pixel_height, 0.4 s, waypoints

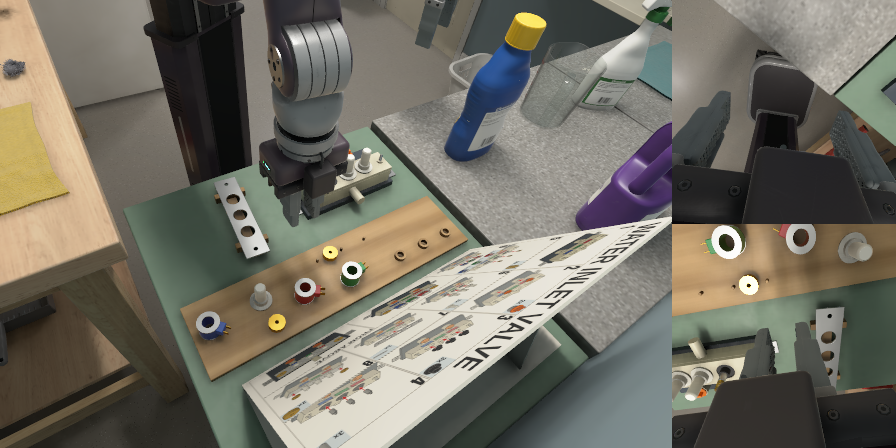R 0 422 342, 0 100 1, -84 1 -54, 22. L 227 350 748, 0 100 0, -49 0 -87, 94. Base. Camera 536, 9 79 60, 99 -11 0

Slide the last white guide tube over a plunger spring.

R262264097499500501500 L433028186 B500500500
